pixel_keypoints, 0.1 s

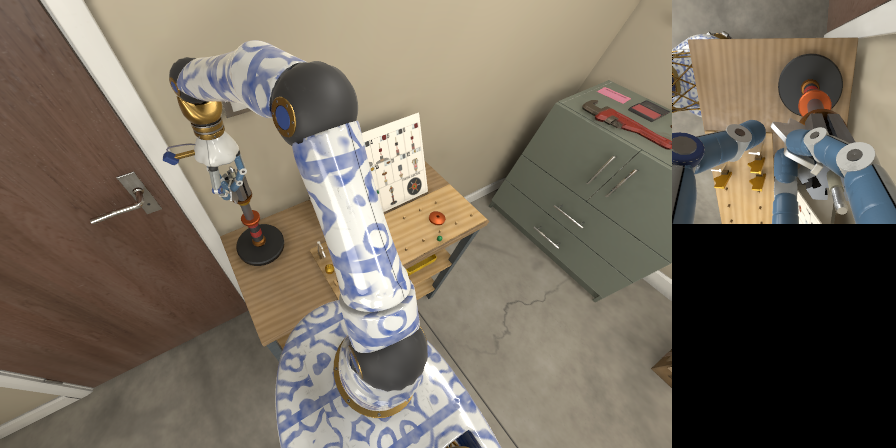R -259 -88 712, -2 67 75, 2 -75 67, 13, tips 0 -24 147, 8 6 147, -8 6 146. Base. Head -29 54. Camera 867, 0 -58 -81

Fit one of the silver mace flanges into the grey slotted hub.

R379385508392453511394442504i485498493m516497492 B500500500 E500500
